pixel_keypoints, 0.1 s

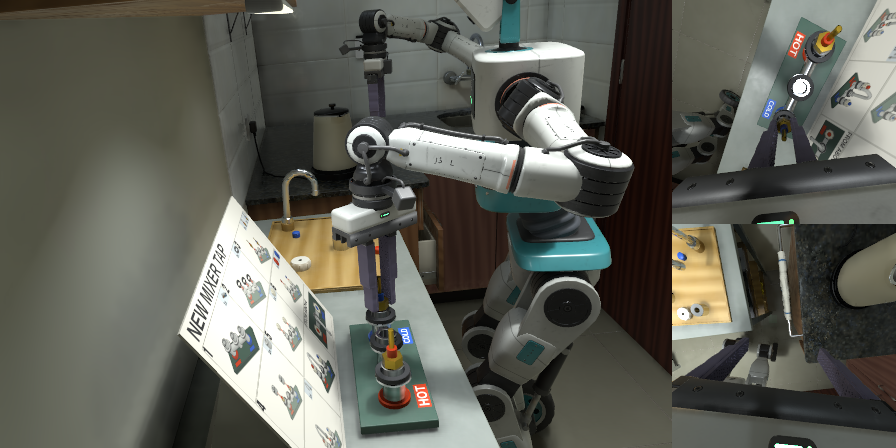R 122 -305 1523, 9 92 37, 20 -38 90, 128. L 71 120 851, 9 92 37, -82 28 -50, 24. Base. Camera 1367, -9 -92 -37

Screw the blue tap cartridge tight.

R539277500 L539508500532615504553605496 B500500500
